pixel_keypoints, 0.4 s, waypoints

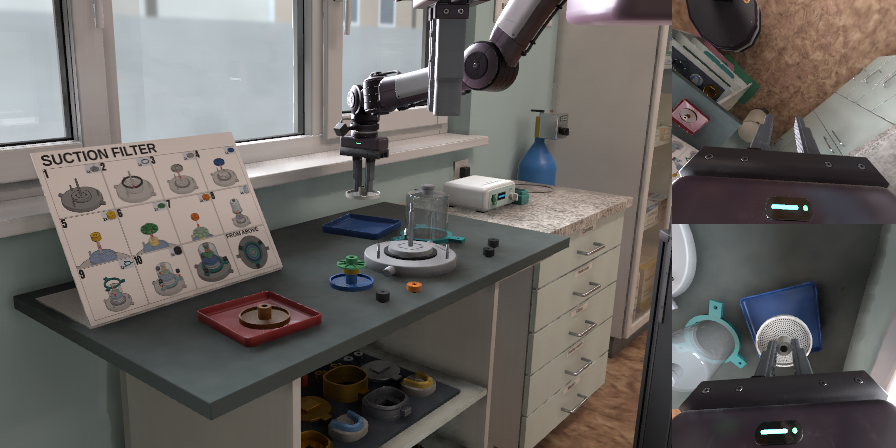R 66 -92 1667, -1 97 24, -81 -15 57, 21. L 88 -102 561, -1 97 25, -2 25 -97, 30. Base. Camera 438, 1 -97 -25

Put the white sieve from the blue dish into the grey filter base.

R527346411533427416519425410 L613108498 B500500500
